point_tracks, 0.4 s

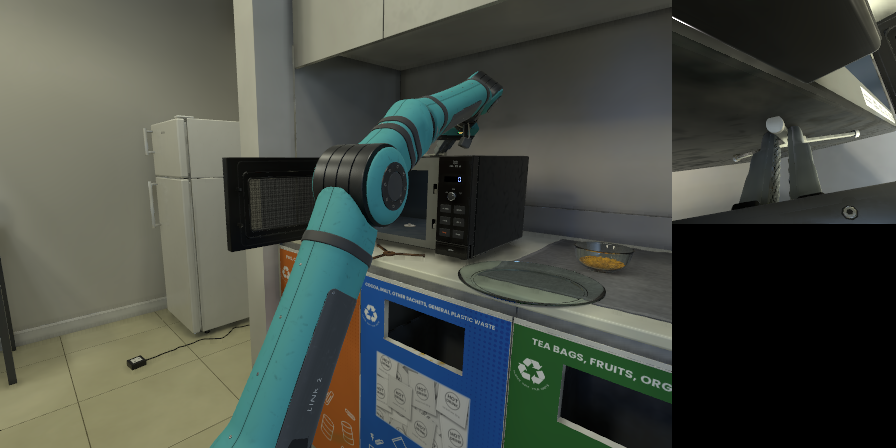R 317 -223 1097, -19 46 87, -97 4 -24, 9. Base. Camera 1187, -1 -98 -17
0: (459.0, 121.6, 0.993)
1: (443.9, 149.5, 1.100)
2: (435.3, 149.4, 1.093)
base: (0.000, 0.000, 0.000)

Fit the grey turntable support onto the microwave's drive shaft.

0: (452.0, 109.8, 0.974)
1: (437.7, 139.1, 1.082)
2: (431.5, 139.1, 1.078)
